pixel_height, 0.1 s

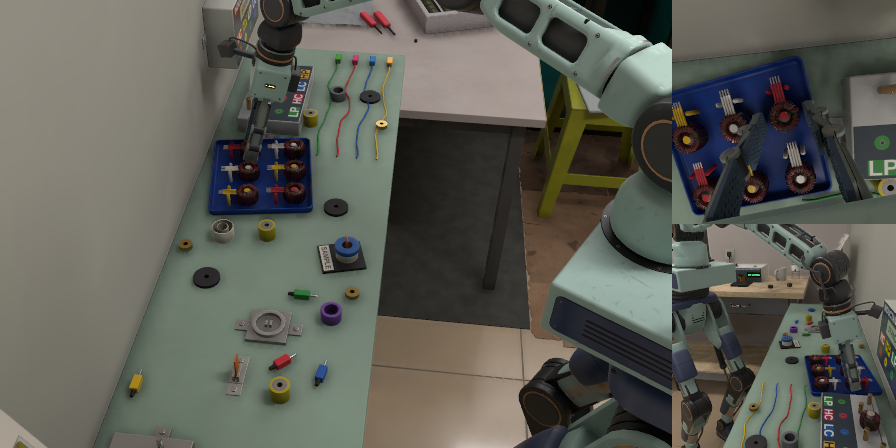R -147 897 1211, -26 97 -2, -5 1 100, 50. Camera 933, 0 67 74, 100 -1 0

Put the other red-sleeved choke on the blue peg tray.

R251132055500500500501
